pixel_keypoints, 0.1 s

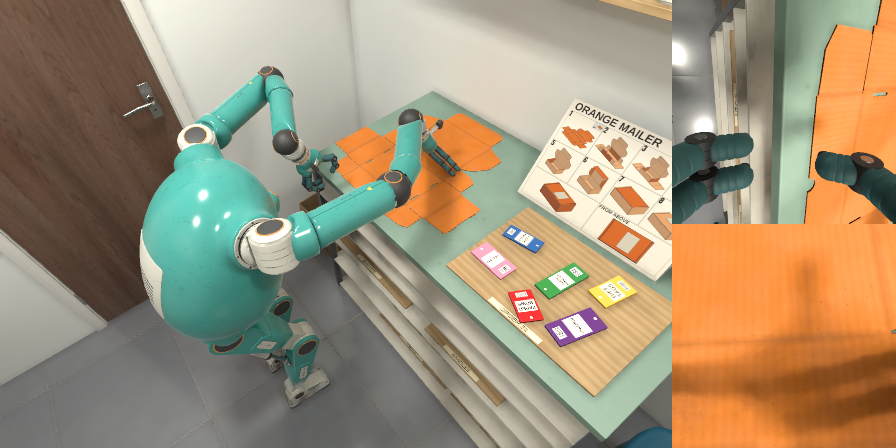R 334 -226 1420, 48 33 81, 57 59 -58, 126, tips 0 -102 126, 12 102 129, -12 102 129. L -27 -148 1354, 49 34 80, 67 -73 -10, 40, tips 0 29 130, 12 -28 131, -12 -28 131. Base. Camera 979, -12 -65 -75

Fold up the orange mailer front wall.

R585380509582389508612421509t500499500i500500500m500500500 L471405500498418500484443500t500500500i500499500m500499500 B500500500
